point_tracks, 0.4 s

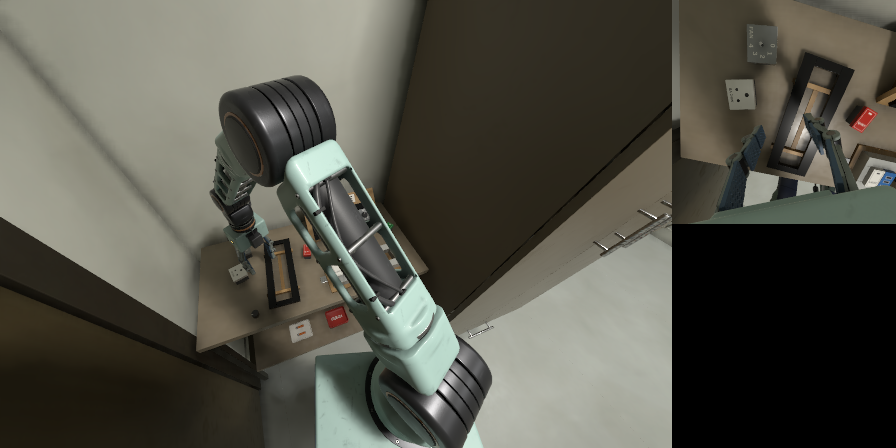R -247 122 739, 1 67 74, 66 -57 50, 69. Base. Camera 725, 0 -66 -75
0: (249.4, 237.3, 0.649)
1: (248.6, 268.8, 0.717)
2: (270.8, 251.4, 0.761)
base: (0.000, 0.000, 0.000)

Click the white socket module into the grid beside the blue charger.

0: (221.9, 239.3, 0.653)
1: (222.1, 268.1, 0.726)
2: (248.6, 255.0, 0.760)
